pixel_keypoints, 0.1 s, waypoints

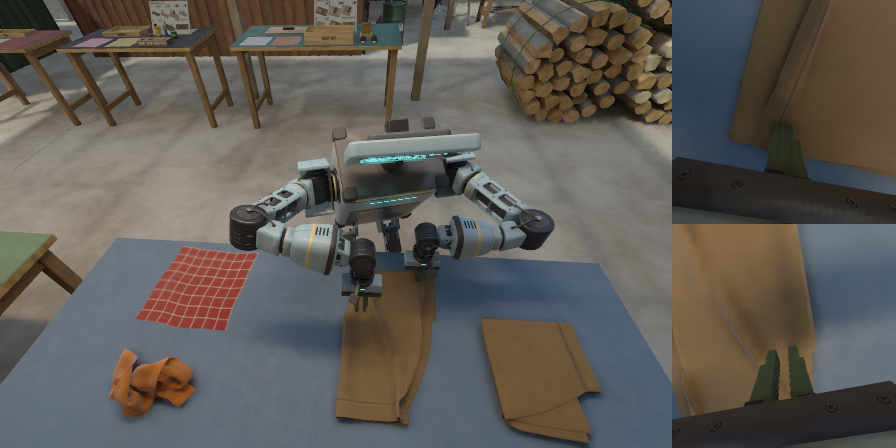R 74 250 919, 2 80 60, -100 -3 7, 12. L 290 189 1081, 6 71 70, -100 -1 10, 0. Base. Camera 1736, -4 -69 -72

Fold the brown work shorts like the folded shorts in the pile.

R522563547525605541517605540 L585546501 B500500500
